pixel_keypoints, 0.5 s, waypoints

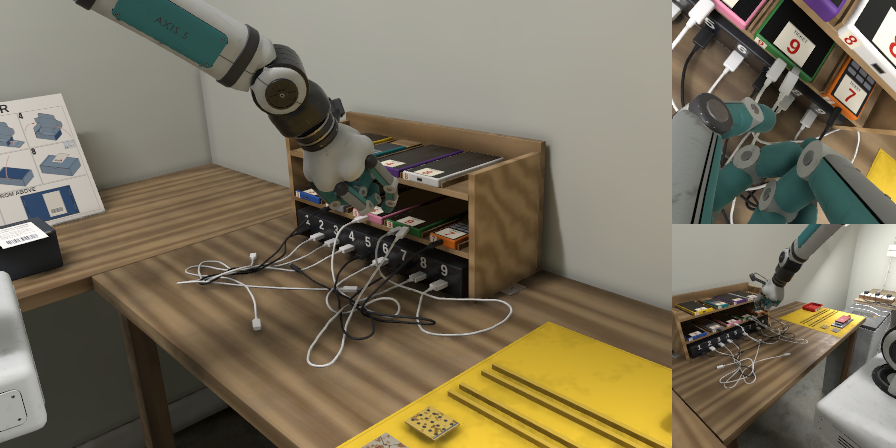R 55 -28 971, 51 60 62, 47 41 -78, 22, tips 0 -23 146, -21 7 90, 12 16 147, 14 2 115, 9 -8 116. Base. Camera 459, -7 -94 -34

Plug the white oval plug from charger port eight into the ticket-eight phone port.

R499410511532479512548498509t500500500i501500503m500500500r497485485l506514484 B500500500
